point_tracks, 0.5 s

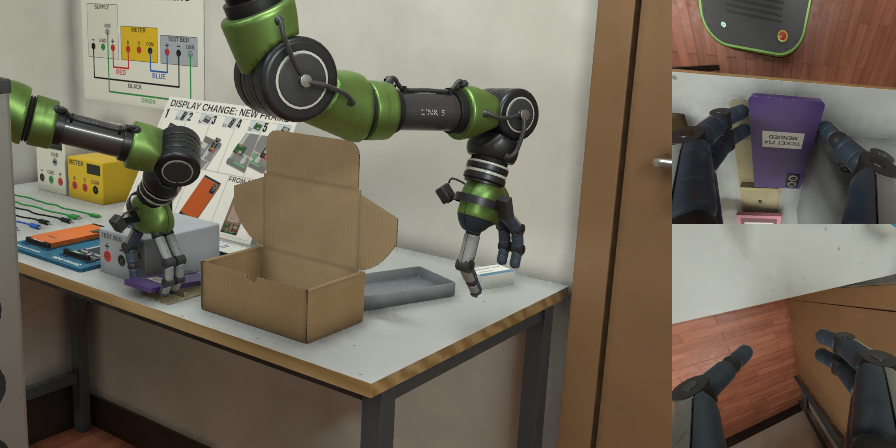R 231 70 1350, 19 86 48, 67 -47 58, 68, tips 0 -43 145, 12 42 146, -12 42 146. L -314 95 1557, -3 97 24, -77 -18 62, 74, tips 0 47 146, 12 -46 147, -12 -44 147. Base. Camera 494, 3 -97 -24
0: (481.9, 199.9, 1.293)
1: (474.1, 285.6, 1.325)
2: (507.7, 255.8, 1.376)
3: (0.000, -0.043, 0.145)
4: (0.012, 0.042, 0.146)
5: (-0.012, 0.042, 0.146)
10: (149.7, 210.6, 1.528)
11: (133.4, 273.1, 1.586)
12: (169.1, 285.2, 1.528)
13: (0.000, 0.047, 0.146)
14: (0.012, -0.046, 0.147)
15: (-0.012, -0.044, 0.147)
base: (0.000, 0.000, 0.000)

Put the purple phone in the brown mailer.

0: (481.7, 199.8, 1.293)
1: (473.9, 285.6, 1.325)
2: (507.7, 255.6, 1.376)
3: (0.000, -0.044, 0.145)
10: (149.7, 210.6, 1.528)
11: (137.6, 274.5, 1.579)
12: (164.6, 283.7, 1.535)
13: (0.000, 0.019, 0.140)
14: (0.012, -0.024, 0.144)
15: (-0.012, -0.023, 0.144)
